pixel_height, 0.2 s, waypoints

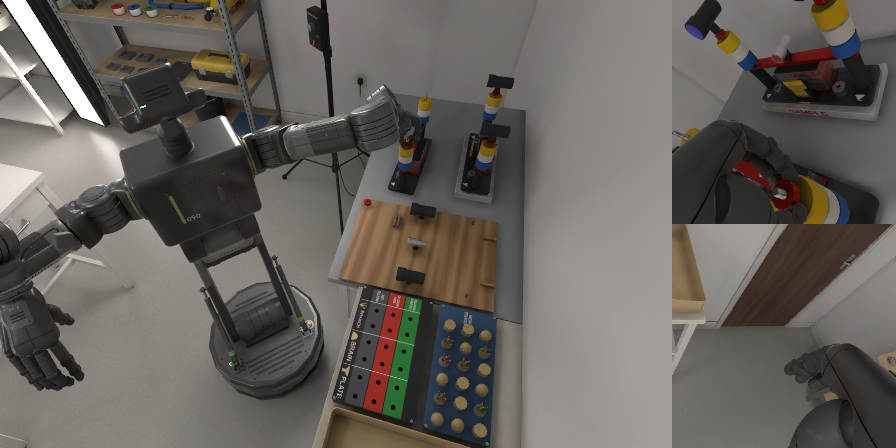R -506 677 262, 0 100 0, 46 0 -89, 96, tips 15 -12 123, 21 106 124, 4 106 125, -13 107 122, -28 104 102. L 198 898 1031, -1 100 -1, -87 -1 -50, 17, tips 17 -31 124, 23 -62 124, 6 -63 125, -9 -40 61, -21 -39 55. Base. Camera 1126, -4 79 61, 100 5 0

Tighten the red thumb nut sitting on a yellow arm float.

R070346450500500500500 L407141229500553499485t499484495i499506498m500508497r499500498l500500499 B500500500
